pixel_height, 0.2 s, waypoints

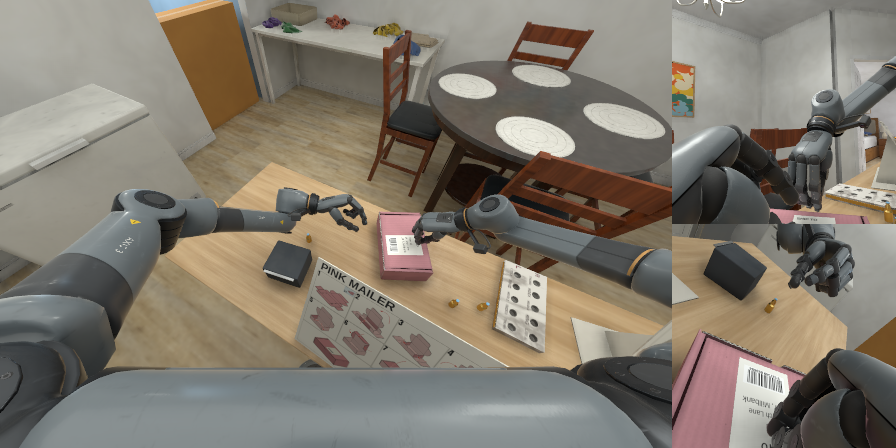R 275 614 371, -6 100 3, -90 -6 43, 0, tips 16 47 122, 24 54 125, 6 53 124, -13 55 121. L 69 550 393, 69 58 -43, -72 55 -42, 6, tips 17 -30 124, 25 -62 125, 6 -44 75, -13 -40 67. Base. Head 0 54. Camera 721, 0 81 58, 100 0 0

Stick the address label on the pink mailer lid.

R434239127500500500542t499467502i502525500m500525500r498524500 L358222172500500500500t500500500i500500500m500500500r500500500 B500500500 E500500
